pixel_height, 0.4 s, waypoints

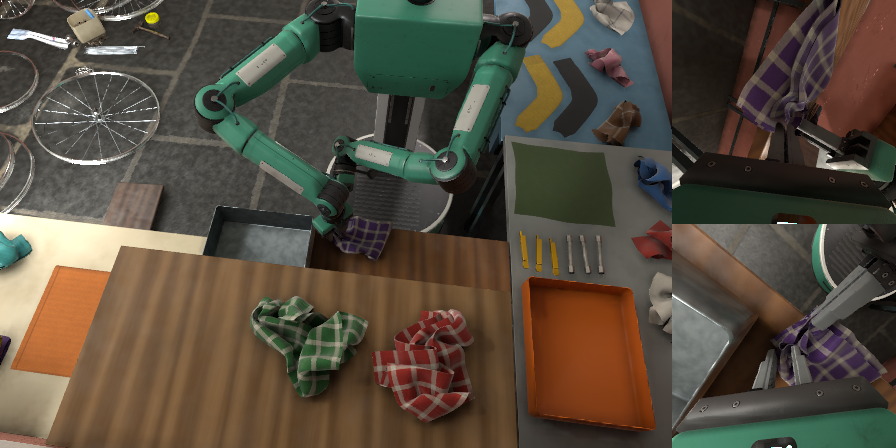R -18 1239 623, 1 100 0, 76 -1 65, 22. L 0 1255 694, -12 41 -90, 16 -89 -42, 3. Base. Camera 1277, -1 88 47, 100 1 0

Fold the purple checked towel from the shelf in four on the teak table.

R339229080500510500514 L339214022500500500502 B500500500
